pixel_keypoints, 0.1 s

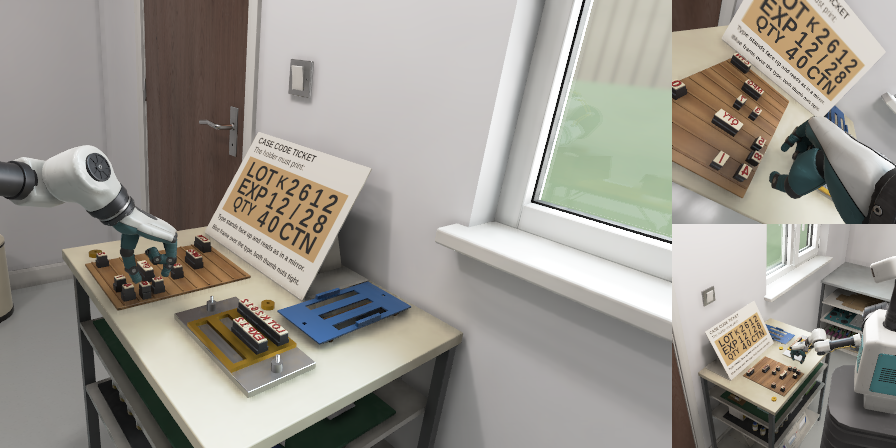R -332 88 828, -10 94 33, 74 -15 65, 21, tips 15 22 124, 15 72 125, 7 43 74, -10 40 66, -21 39 60. Base. Camera 458, 11 -94 -33

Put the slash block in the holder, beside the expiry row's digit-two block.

R292468525283564524306557524t500500500i500500500m500500500r500500500l500500500 B500500500
